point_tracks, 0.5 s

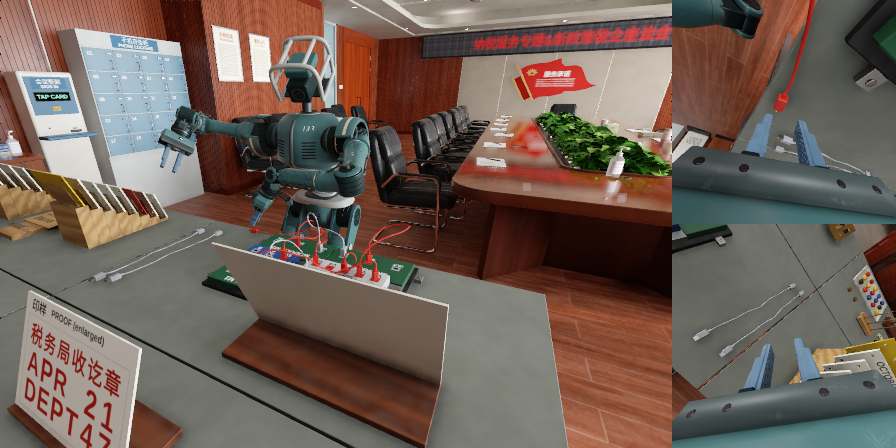R -591 -203 1135, -18 95 -26, -70 -31 -65, 30. L -310 -14 1223, -48 77 43, -16 40 -90, 33. Base. Camera 512, -1 -92 -38
0: (178.5, 136.0, 1.167)
1: (175.2, 168.7, 1.151)
2: (160.7, 162.7, 1.119)
10: (266.0, 193.9, 1.172)
11: (251.2, 222.0, 1.199)
12: (256.5, 216.6, 1.247)
base: (0.000, 0.000, 0.000)

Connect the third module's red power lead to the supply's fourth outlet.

10: (272.9, 208.2, 1.189)
11: (251.5, 229.5, 1.222)
12: (258.5, 224.3, 1.268)
